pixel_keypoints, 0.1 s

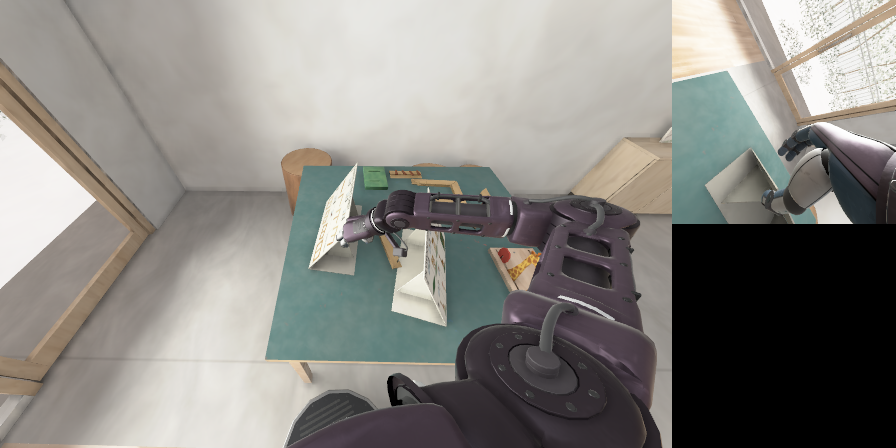R 57 49 618, 12 33 94, -99 8 10, 45, tips 13 11 104, 20 68 105, 5 70 105, -8 34 55, -18 32 50. Base. Head -24 48. Camera 1632, 0 -67 -74

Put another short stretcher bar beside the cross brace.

R536496530549516517529518525t500499500i500499500m500497500r500500500l500500500 B500500500 E501500
